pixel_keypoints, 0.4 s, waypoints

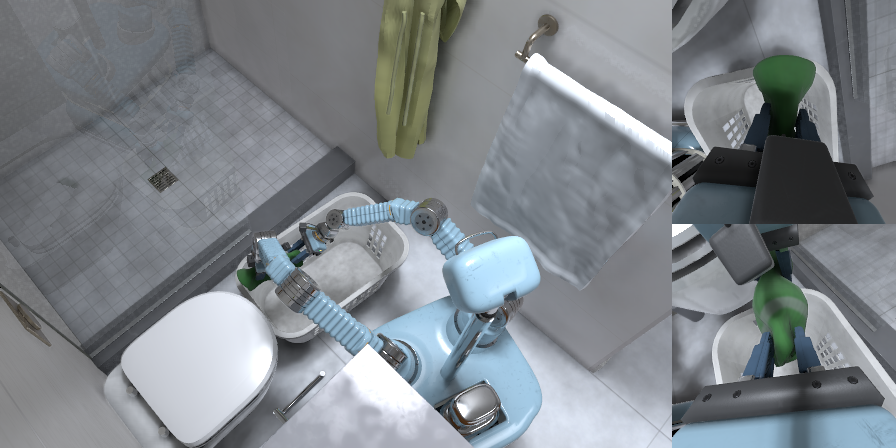R -147 111 2061, -71 56 42, -36 -81 46, 31. L -272 165 2050, -21 48 85, -26 -87 43, 38. Camera 2301, 0 -49 -87

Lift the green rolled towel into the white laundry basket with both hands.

R487526533468558539464544536 L435554545431566542434584544
